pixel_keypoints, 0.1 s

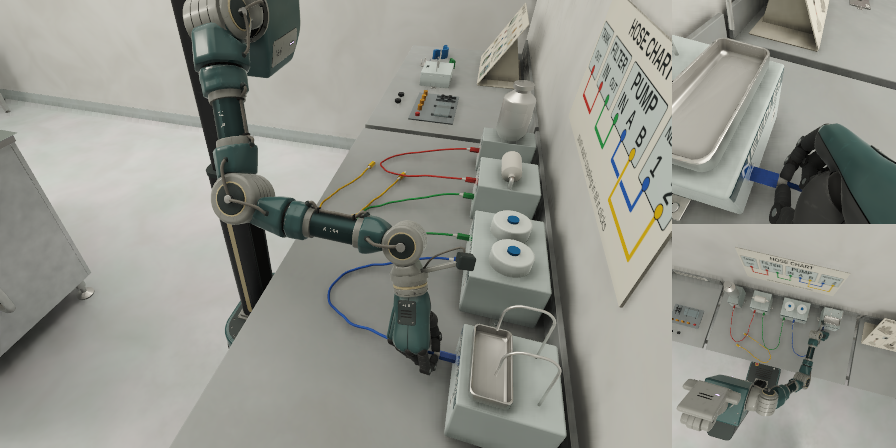R 179 241 723, 46 69 56, -39 72 -58, 0, tips 18 37 106, 19 55 108, 6 45 64, -10 43 57, -22 42 52. Base. Camera 687, -2 -77 -64

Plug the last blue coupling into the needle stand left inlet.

R573642500599686504594707497t500492501i498511500m500501508r500498505l501498507 B500500500
